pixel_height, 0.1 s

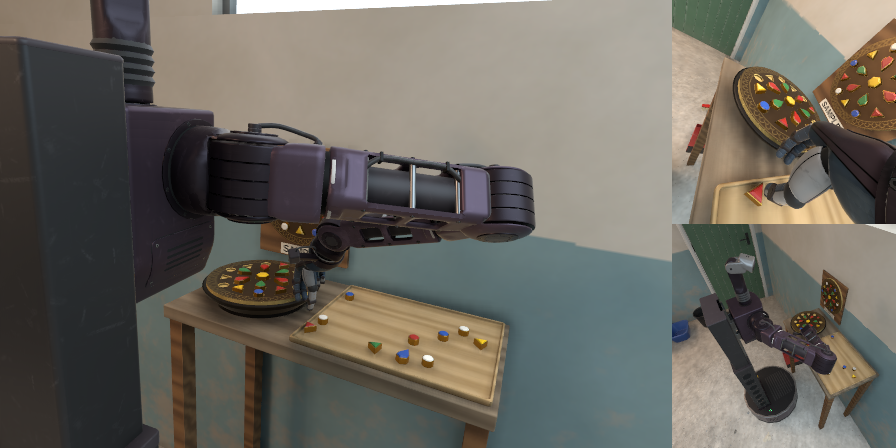R -36 357 759, 0 100 1, -43 -1 90, 32, tips 13 17 104, 20 62 106, 5 62 105, -8 35 54, -18 32 50. Base. Camera 422, 2 25 97, 100 -7 0

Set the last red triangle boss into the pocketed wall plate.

R309310047499504500499t500499500i500500500m500500500r500499501l500500500 B500500500
